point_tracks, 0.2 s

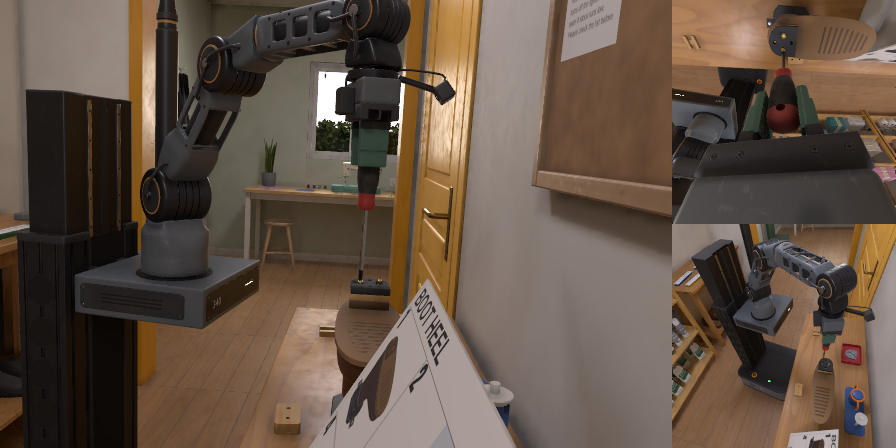R 45 -93 759, -5 99 14, 19 14 -97, 31. Base. Camera 390, 5 -99 -14
0: (372.4, 68.5, 0.743)
1: (363.0, 156.3, 0.784)
2: (372.1, 157.2, 0.734)
base: (0.000, 0.000, 0.000)

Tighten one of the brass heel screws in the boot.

0: (372.8, 68.3, 0.744)
1: (358.5, 155.8, 0.777)
2: (377.8, 157.0, 0.744)
